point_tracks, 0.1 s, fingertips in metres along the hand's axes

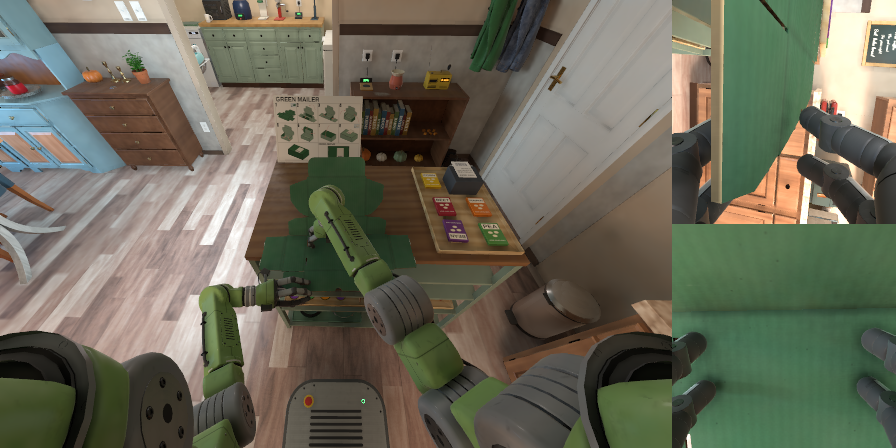R -25 61 810, -1 47 88, 100 -2 2, 100, tips 18 -58 147, 18 58 146, -18 59 146, -18 -57 146. L -95 211 707, 96 -1 28, 20 -67 -72, 18, tips 18 17 147, 18 -17 147, -18 -17 146, -18 17 147. Base. Head 0 50. Camera 1581, 0 -64 -77
0: (327.2, 224.5, 0.704)
1: (311.3, 240.2, 0.809)
2: (344.6, 239.7, 0.811)
3 thumb: (0.018, -0.058, 0.147)
4 index: (0.018, 0.058, 0.146)
5 middle: (-0.018, 0.059, 0.146)
6 ring: (-0.018, -0.057, 0.146)
10: (265.2, 293.5, 0.674)
11: (305.7, 287.0, 0.694)
12: (304.4, 292.5, 0.721)
13 thumb: (0.018, 0.017, 0.147)
14 index: (0.018, -0.017, 0.147)
15 middle: (-0.018, -0.017, 0.146)
16 ring: (-0.018, 0.017, 0.147)
base: (0.000, 0.000, 0.000)
head: (0.001, 0.874)

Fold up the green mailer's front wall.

0: (327.6, 227.8, 0.714)
1: (312.0, 242.9, 0.819)
2: (344.8, 242.3, 0.821)
4 index: (0.018, 0.059, 0.146)
5 middle: (-0.018, 0.056, 0.148)
6 ring: (-0.018, -0.059, 0.147)
10: (265.4, 292.9, 0.675)
11: (305.8, 286.4, 0.695)
12: (304.5, 292.0, 0.723)
13 thumb: (0.018, 0.018, 0.147)
14 index: (0.018, -0.018, 0.147)
15 middle: (-0.018, -0.018, 0.146)
16 ring: (-0.018, 0.018, 0.147)
head: (0.003, 0.874)
